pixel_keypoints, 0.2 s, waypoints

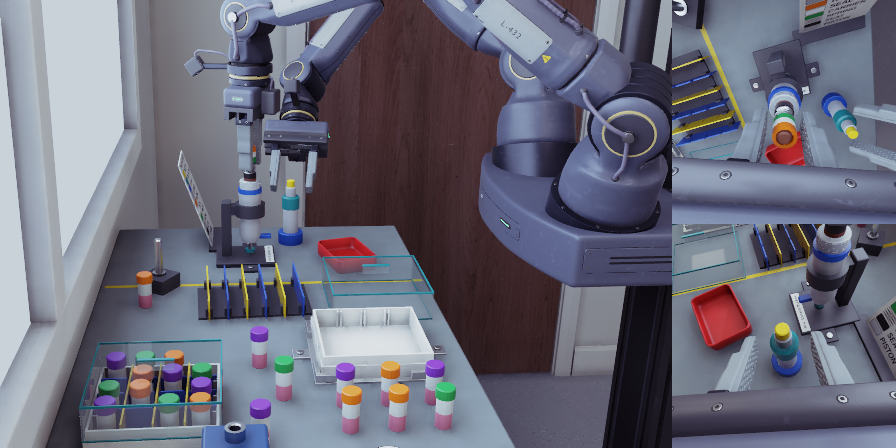R -76 -69 1487, -6 85 -52, -100 -5 5, 50. L -135 -102 1371, -3 94 33, 23 -31 92, 31. Base. Camera 528, 3 -94 -33

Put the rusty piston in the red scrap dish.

R458328499473408497433406496 L414303503419409503409422503 B500500500
